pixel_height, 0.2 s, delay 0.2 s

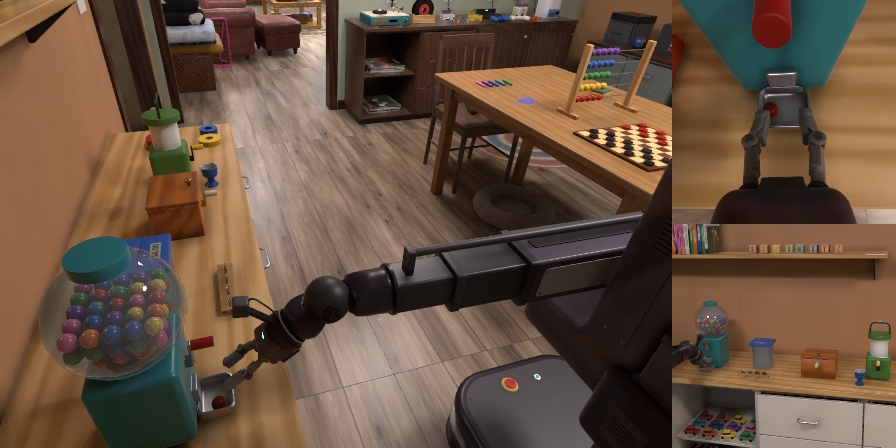R -160 576 421, -78 58 -25, -30 1 95, 29. Camera 638, 1 57 83, 100 -1 0

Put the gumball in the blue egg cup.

R227374055486499490500
